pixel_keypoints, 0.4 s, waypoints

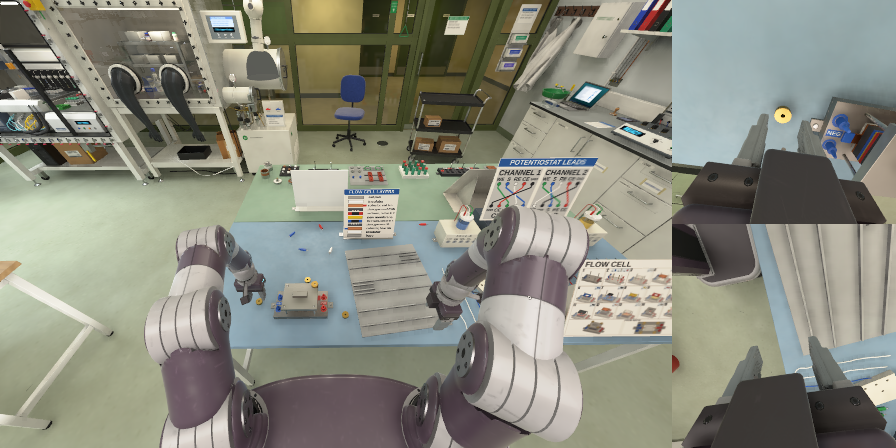R 311 287 706, 0 72 70, -1 -70 72, 64. L -311 283 880, 0 72 69, 100 -1 0, 42. Base. Camera 868, 0 -72 -69

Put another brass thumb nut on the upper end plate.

R610606500 L415590533430613530415613530 B500500500
